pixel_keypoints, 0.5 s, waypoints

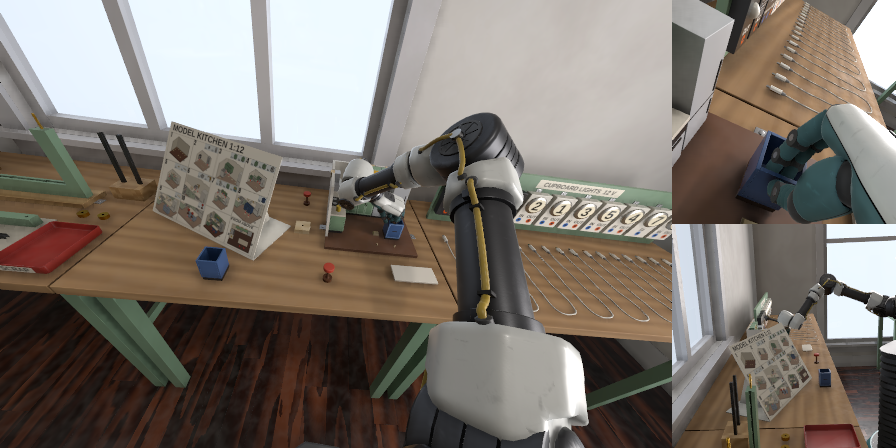R 178 -14 755, 7 66 75, 100 1 -10, 0, tips 15 38 124, 24 53 125, 7 54 125, -10 43 56, -22 41 51. Base. Head -45 30. Camera 503, 13 -79 -61

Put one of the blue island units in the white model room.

R556452501546492501555493500t500494500i500506500m500506500r500500501l501500500 B500500500
